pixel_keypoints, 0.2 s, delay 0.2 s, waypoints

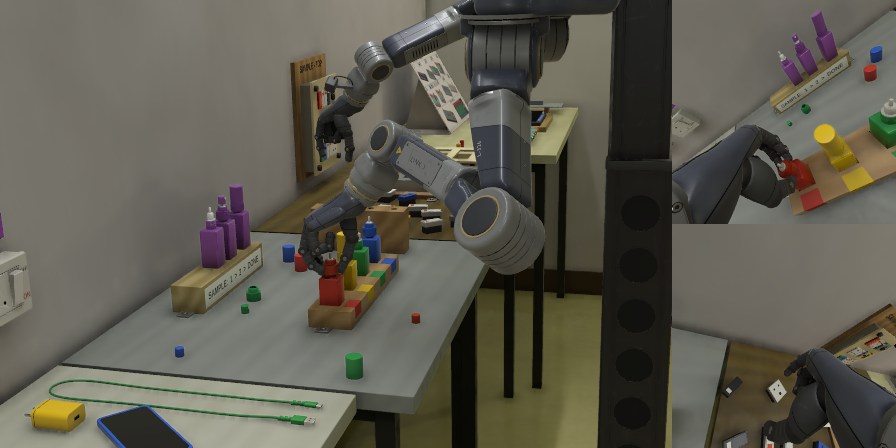R -2 -158 2148, 3 97 26, -69 -16 70, 47, tips 15 4 124, 15 89 125, 6 43 74, -10 40 66, -22 39 60. L -7 69 1592, 3 96 28, 97 3 -22, 17, tips 16 -31 124, 23 -64 125, 5 -63 124, -10 -40 61, -21 -40 55. Base. Camera 576, -4 -96 -26

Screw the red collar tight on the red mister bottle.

R496314500507396502489392499t500501500i500500500m500500499r500500500l500500500 L492457500497564497492559504t502477491i498513496m500512495r500499496l500500497 B500500500
